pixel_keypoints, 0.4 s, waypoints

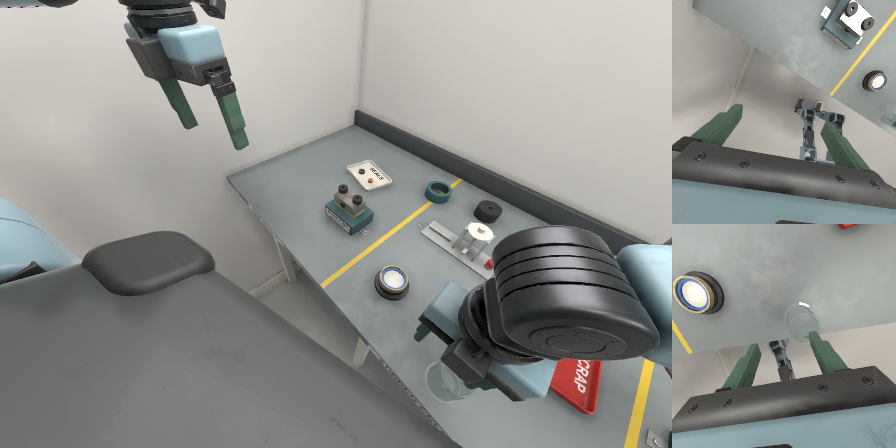R 155 185 316, -1 66 75, 69 55 -47, 68. L -190 -146 344, 0 66 75, 85 40 -35, 110. Base. Camera 1290, 0 -66 -75

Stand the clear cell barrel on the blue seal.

R685692428 L333202497 B500500500
